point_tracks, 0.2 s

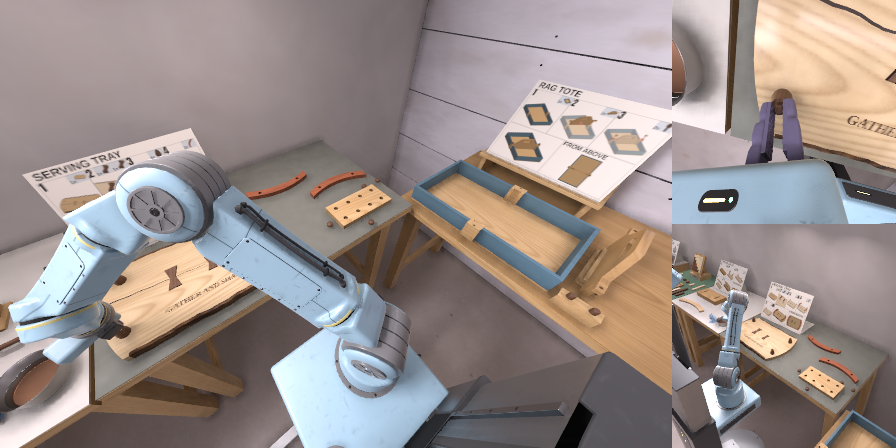R -519 239 526, -32 50 81, 45 -67 59, 11. Base. Camera 616, 0 -67 -75
0: (83.5, 316.6, 0.429)
1: (106.9, 330.9, 0.517)
2: (120.3, 318.7, 0.535)
base: (0.000, 0.000, 0.000)

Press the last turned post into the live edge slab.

0: (82.5, 316.6, 0.429)
1: (103.9, 334.0, 0.514)
2: (123.5, 316.2, 0.540)
